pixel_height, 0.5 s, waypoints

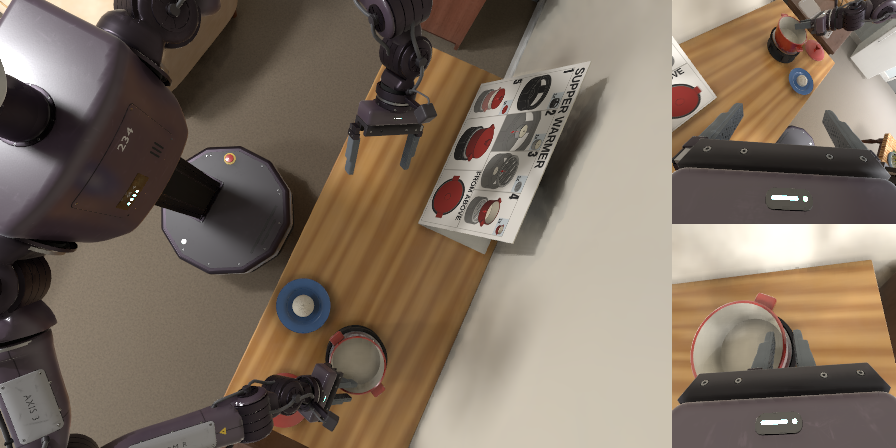R 33 990 -297, 65 74 -19, -37 9 -92, 24. L 85 787 184, -14 68 -72, -92 -36 -16, 110. Camera 1099, 0 100 9, 100 0 0

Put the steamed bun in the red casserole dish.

R345390129500500501540 L378163312
